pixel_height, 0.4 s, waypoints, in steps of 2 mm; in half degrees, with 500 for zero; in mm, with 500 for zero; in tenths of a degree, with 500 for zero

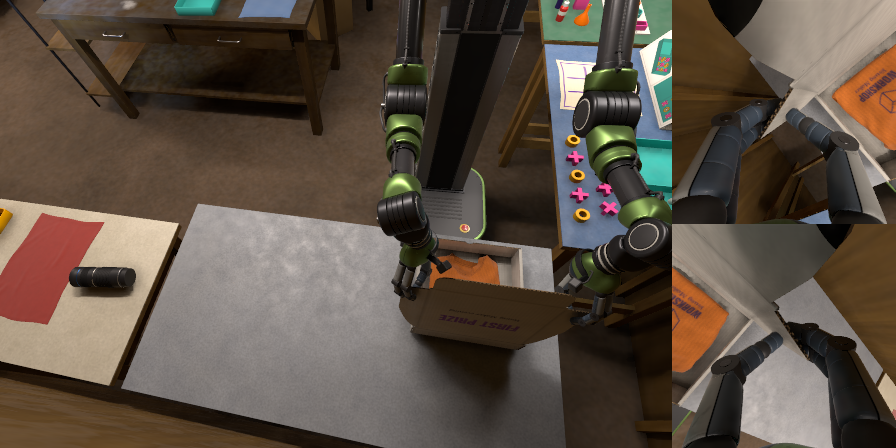R 100 844 272, -10 85 -52, -75 -41 -53, 5, tips 0 -10 145, 12 8 146, -12 17 148. L 439 844 208, -10 85 -52, -50 41 76, 5, tips 0 11 145, 12 -7 145, -12 -15 148. Base. Camera 1943, -8 88 47, 100 9 0

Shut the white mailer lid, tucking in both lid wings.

R412289550494507491506t500497500i500503500m500502500 L574313550498494511505t500503500i500498500m500497500 B500500500
